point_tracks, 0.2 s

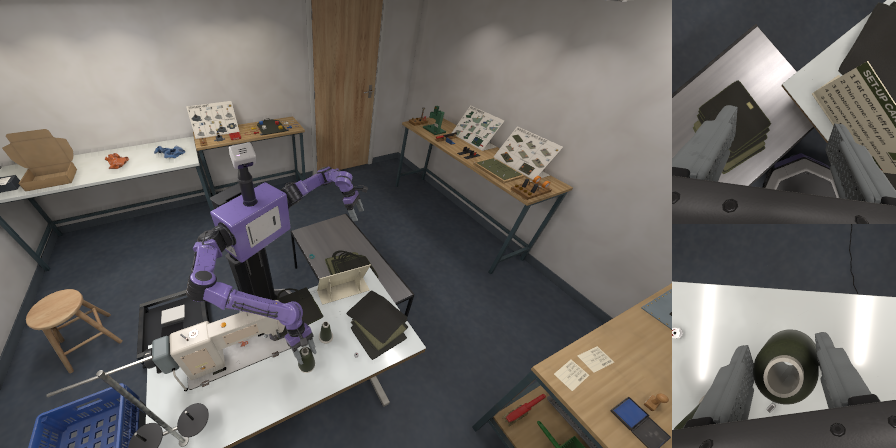R -117 521 1162, 26 90 35, -78 41 -48, 55. L 117 -54 1564, 38 80 46, -41 59 -69, 80. Base. Camera 1359, 1 -75 -66
0: (296.4, 330.7, 1.121)
1: (313.2, 348.3, 1.180)
2: (297.7, 360.0, 1.144)
10: (349.0, 193.9, 1.508)
11: (353.5, 218.4, 1.529)
12: (360.2, 207.8, 1.598)
base: (0.000, 0.000, 0.000)

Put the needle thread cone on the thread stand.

0: (279.8, 334.8, 1.081)
1: (296.1, 355.2, 1.133)
2: (280.8, 364.3, 1.106)
10: (348.9, 193.9, 1.508)
11: (353.4, 218.4, 1.529)
12: (360.1, 207.7, 1.598)
